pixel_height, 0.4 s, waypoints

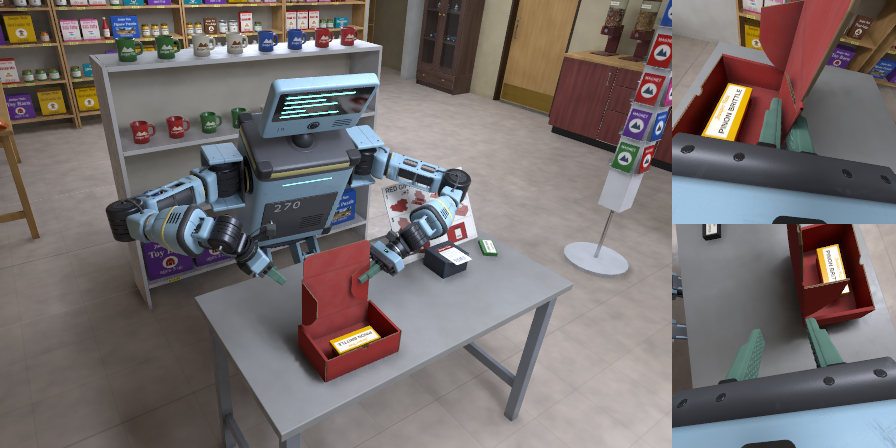R -132 761 1062, 54 78 32, 53 -1 -85, 50. L 105 832 1161, -77 41 -48, -53 1 85, 8. Base. Camera 1014, 2 49 87, 100 -4 0

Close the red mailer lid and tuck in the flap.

R295256272467503534500 L360276181500500500492 B500500500
